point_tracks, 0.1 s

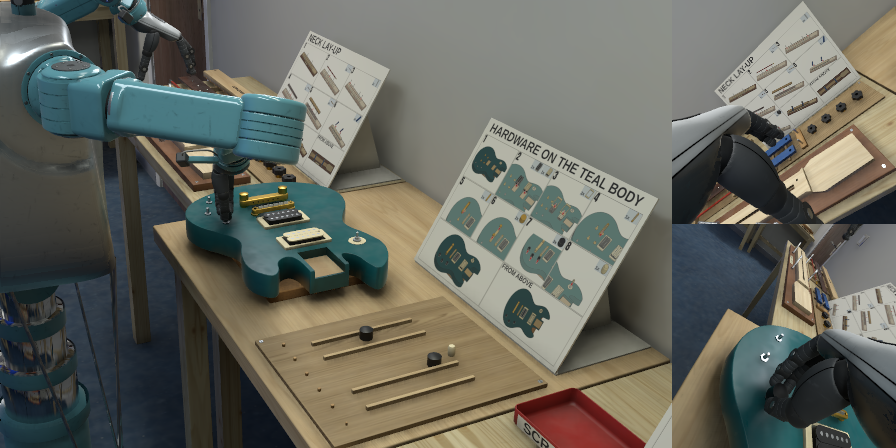R -208 -24 1673, -3 91 42, -12 -42 90, 13, tips 16 33 124, 24 60 125, 6 62 125. L -372 -333 1966, -1 91 41, -85 21 -49, 96, tips 15 12 123, 21 -106 124, 4 -106 125. Base. Camera 1612, 1 -91 -41
0: (222.6, 149.8, 1.622)
1: (224.0, 213.9, 1.658)
2: (223.9, 206.7, 1.687)
3: (0.016, 0.033, 0.124)
4: (0.024, 0.060, 0.125)
5: (0.006, 0.062, 0.125)
10: (161.7, 16.5, 1.916)
11: (140.3, 74.9, 1.938)
12: (189.9, 68.1, 1.994)
13: (0.015, 0.012, 0.123)
14: (0.021, -0.106, 0.124)
15: (0.004, -0.106, 0.125)
base: (0.000, 0.000, 0.000)

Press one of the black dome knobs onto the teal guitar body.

0: (222.8, 153.5, 1.625)
1: (224.1, 215.9, 1.666)
2: (224.0, 211.4, 1.685)
3: (0.018, 0.054, 0.116)
4: (0.022, 0.049, 0.121)
5: (0.006, 0.051, 0.120)
10: (161.7, 16.4, 1.916)
11: (140.3, 74.8, 1.938)
12: (190.0, 68.0, 1.994)
